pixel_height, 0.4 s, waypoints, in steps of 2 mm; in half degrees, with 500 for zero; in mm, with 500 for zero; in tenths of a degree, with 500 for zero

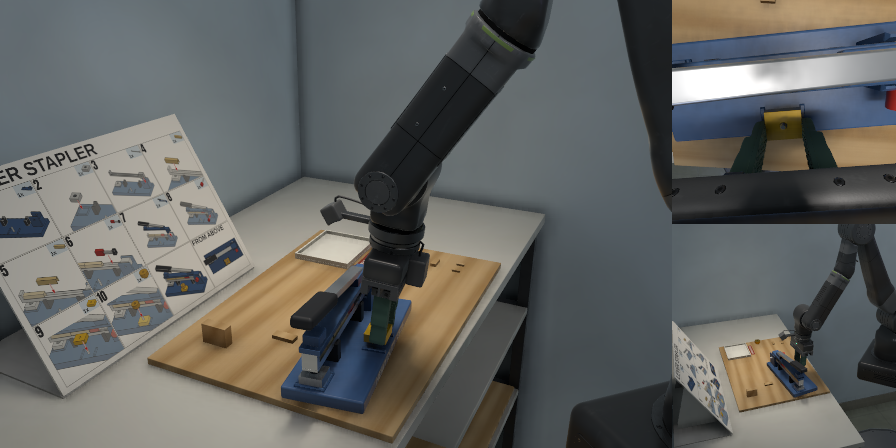R 56 453 750, -11 99 3, 32 0 95, 35. Base. Camera 1349, -1 38 93, 100 1 0

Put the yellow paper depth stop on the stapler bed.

R382331444500500500495 B500500500
